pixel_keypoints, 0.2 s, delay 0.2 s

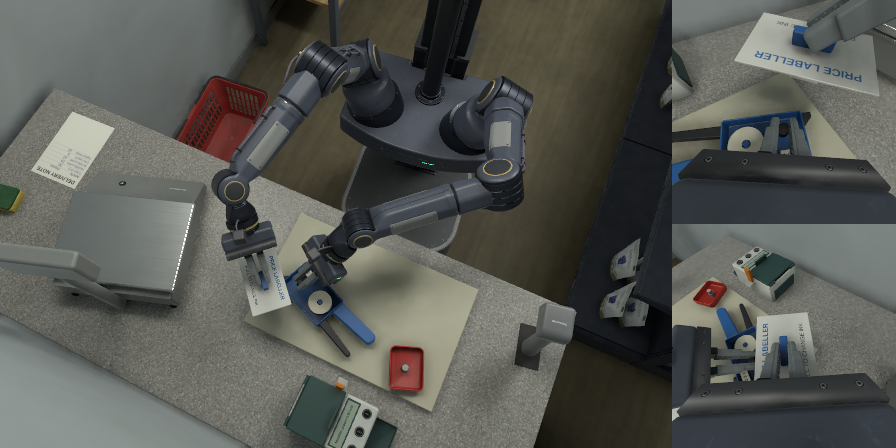R -166 121 1184, 24 89 40, -95 30 -8, 11. L -85 138 1264, -61 58 54, -48 -81 33, 14. Base. Camera 1306, -3 -36 -93

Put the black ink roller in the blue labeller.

R409509500430577499421581500 L491543503459577502463588505 B500500500
